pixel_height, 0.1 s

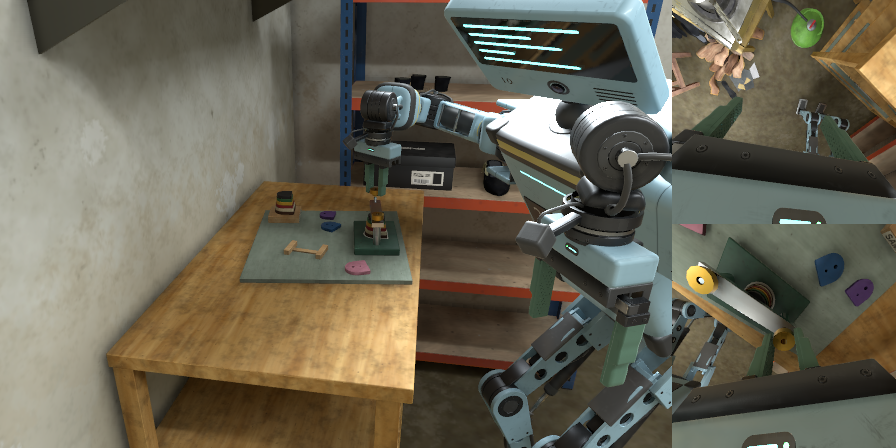R 101 448 1237, -1 100 0, -74 0 67, 28. L 252 332 459, 0 100 0, -25 0 97, 110. Base. Camera 575, 0 40 92, 100 0 0

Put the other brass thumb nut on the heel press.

R375191119500500500492 L572336244 B500500500
